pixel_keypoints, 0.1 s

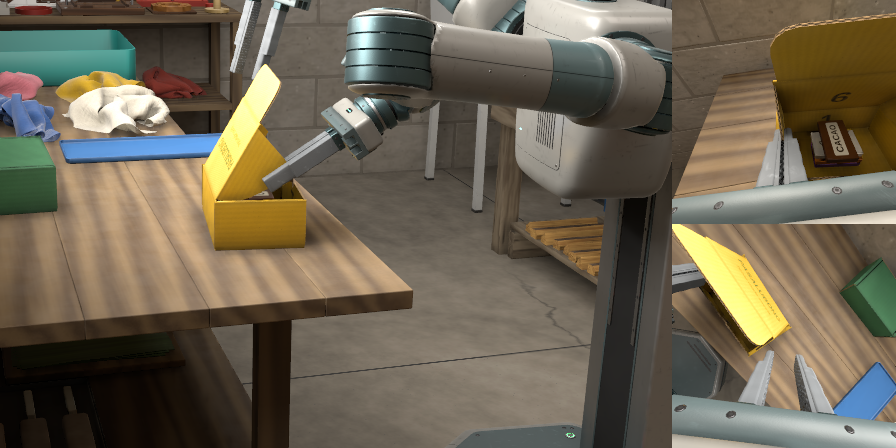R -142 -252 1826, -29 94 20, -84 -34 43, 33. L -94 -65 1656, -83 56 -3, -26 -33 91, 2. Base. Camera 549, 3 -95 -30

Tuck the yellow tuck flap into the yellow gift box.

R421154495422269498390257493 L502368500434432499436437501 B500500500
